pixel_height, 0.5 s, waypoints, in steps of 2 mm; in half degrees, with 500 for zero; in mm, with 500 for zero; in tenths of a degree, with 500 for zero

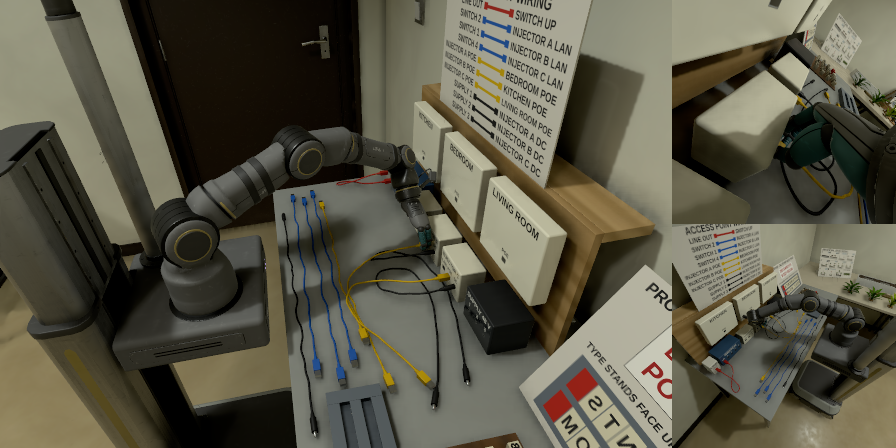R 176 663 835, 14 99 1, 11 -1 -99, 8, tips 11 30 103, 19 50 106, 4 51 105. Base. Camera 1455, -4 58 82, 100 7 0

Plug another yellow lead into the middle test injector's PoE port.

R422241396500500500494t500499500i500501500m500500500 B500500500
